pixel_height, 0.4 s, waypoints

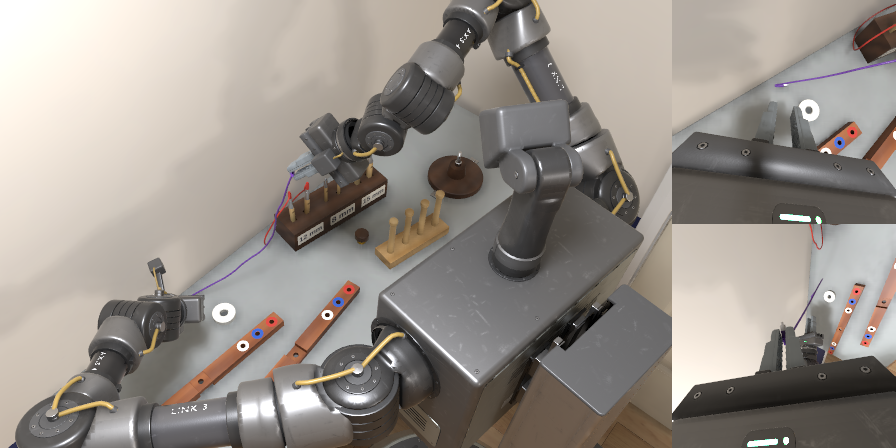R -60 838 815, -67 71 23, 61 70 -37, 7. L -297 1136 734, -2 77 64, 100 0 4, 20. Base. Camera 1246, 1 77 64, 100 -1 0

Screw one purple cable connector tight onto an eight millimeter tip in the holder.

R321136467463530517493 L182302110 B500500500
